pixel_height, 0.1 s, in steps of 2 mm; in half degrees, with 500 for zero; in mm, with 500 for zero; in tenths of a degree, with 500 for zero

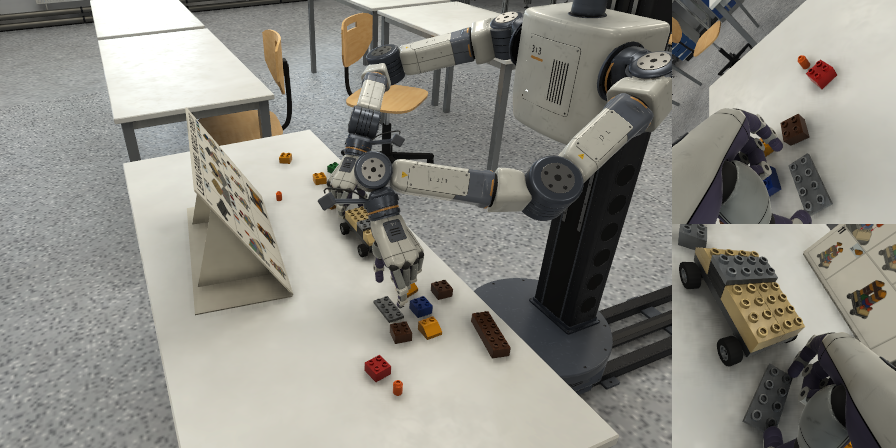R 26 687 1148, 7 100 -5, -55 0 -84, 35, tips 15 12 112, 15 81 112, 6 43 70, -10 40 62, -21 39 56. L 85 646 796, 0 100 0, -40 0 91, 44, tips 15 -6 121, 15 -87 121, 6 -44 74, -10 -40 66, -21 -39 59. Base. Camera 1455, -1 53 85, 100 2 0

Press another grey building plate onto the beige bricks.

R353211384500531500485t500511498i501491498m500500499r500501499l500501499 L389289404500500500499t500500500i500500500m500500500r500500500l500500500 B500500500
